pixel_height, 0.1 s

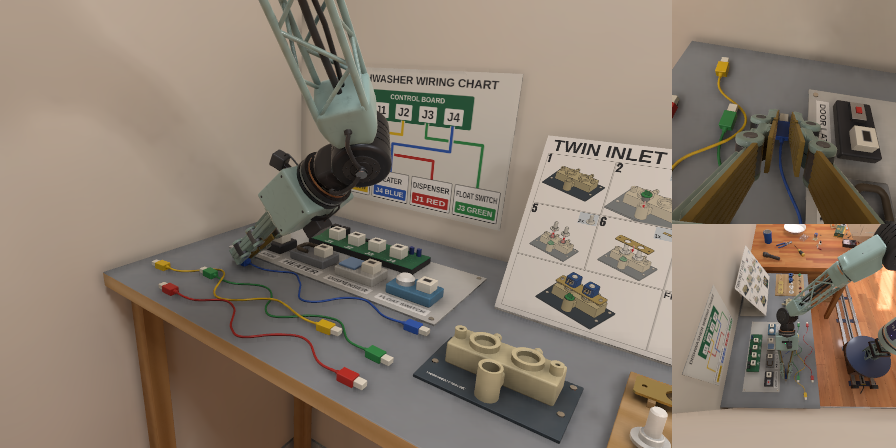R -159 347 829, -59 67 45, 61 -1 80, 15. Base. Camera 379, 1 33 94, 100 -3 0

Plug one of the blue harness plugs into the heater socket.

R244237056505495489485 B500500500
